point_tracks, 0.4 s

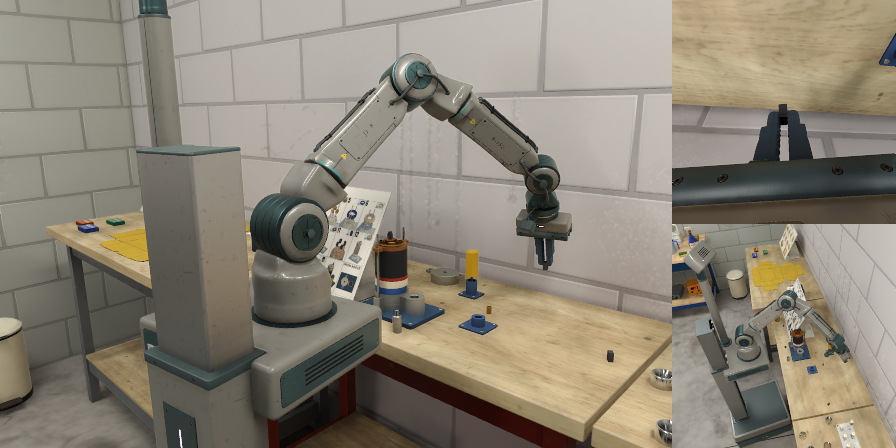R 492 83 1253, 23 85 48, -81 -10 58, 8. Base. Camera 500, -3 -97 -22
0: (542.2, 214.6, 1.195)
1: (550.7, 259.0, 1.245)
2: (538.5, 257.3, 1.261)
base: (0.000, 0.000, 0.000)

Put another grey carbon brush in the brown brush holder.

0: (502.2, 196.0, 1.188)
1: (507.7, 240.8, 1.244)
2: (498.9, 240.1, 1.253)
